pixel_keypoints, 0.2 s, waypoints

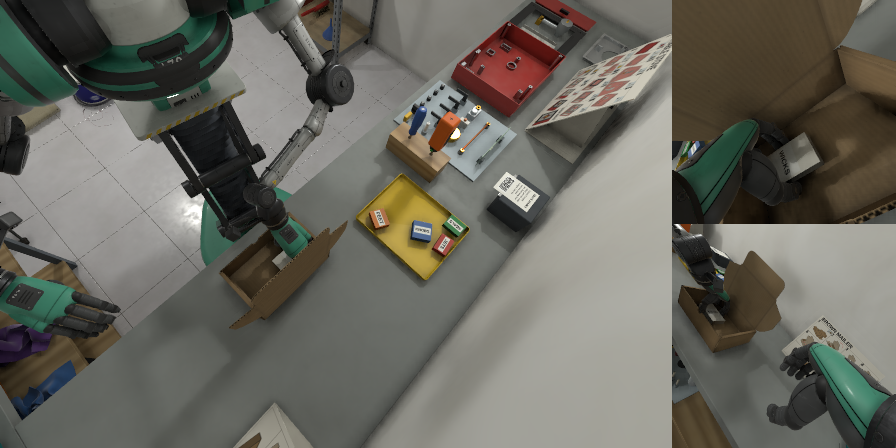R -464 163 609, 20 45 87, 93 20 -32, 53, tips 15 13 124, 21 81 125, 4 81 125, -12 81 122, -27 83 110. L -121 87 861, -7 38 92, -72 -66 22, 58, tips 15 -10 125, 24 -84 126, 6 -82 125, -10 -42 59, -22 -41 53. Base. Camera 1673, 6 -38 -92

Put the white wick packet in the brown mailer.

R201599500251613502278631498t500500500i500500500m500500500r500500500l500500500 L452524497445529499466561497t500500500i500499500m500499500r500501504l501501504 B500500500
